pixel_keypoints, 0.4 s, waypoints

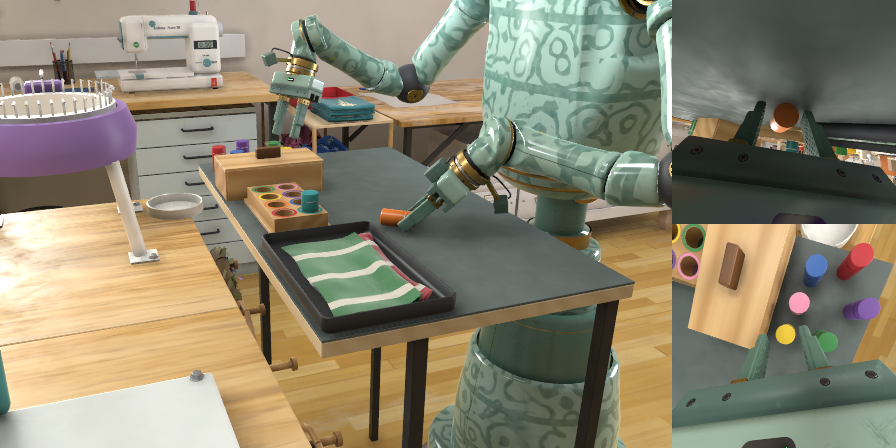R -107 -200 1468, -24 97 5, -77 -23 59, 40. L 128 -9 1185, -68 59 44, -30 33 -90, 47. Base. Camera 427, 1 -94 -35

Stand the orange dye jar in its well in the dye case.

R463279500 L624427500568499502576482498 B500500500
